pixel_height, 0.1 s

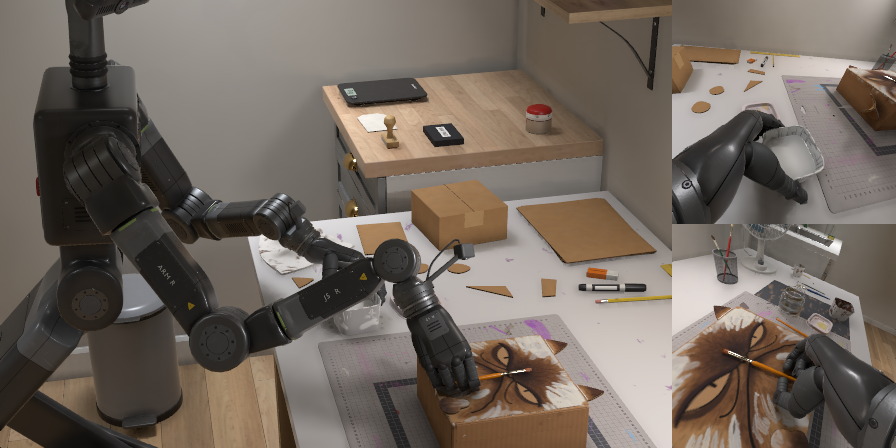R 176 942 1432, 34 94 9, 25 0 -97, 3, tips 17 33 106, 18 60 108, 6 43 74, -10 40 66, -21 39 60. L 2 985 1788, 20 72 -66, -96 0 -29, 95, tips 15 12 123, 21 -97 126, 4 -98 125, -12 -98 122, -28 -99 105. Camera 1031, -1 42 91, 100 3 0

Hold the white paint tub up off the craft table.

R468384089500500500497t500502500i501495500m500500500r500500500l501500500 L354301046500500500490t500499500i500511500m500512500r500512500l500505502
